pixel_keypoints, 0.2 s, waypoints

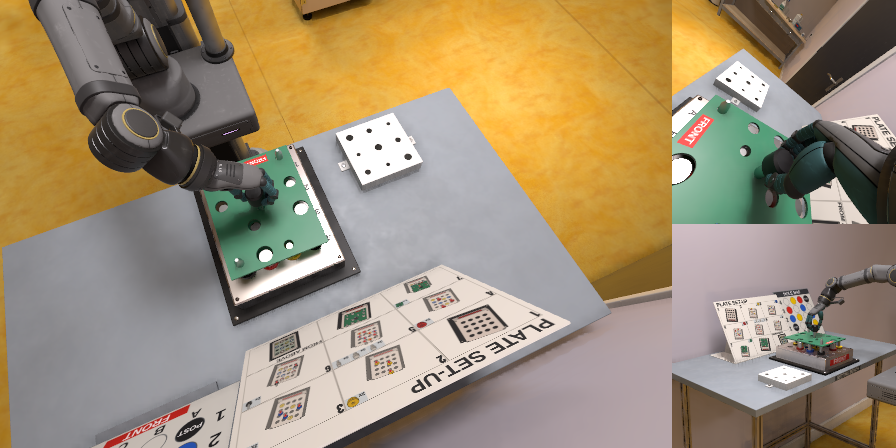R -141 -48 575, 1 37 93, 100 -4 0, 23, tips 12 21 104, 17 59 106, 3 56 105. Base. Camera 660, -1 -37 -93

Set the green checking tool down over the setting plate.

R399403511411460509427459509t502527490i499481493m501492496 B500500500
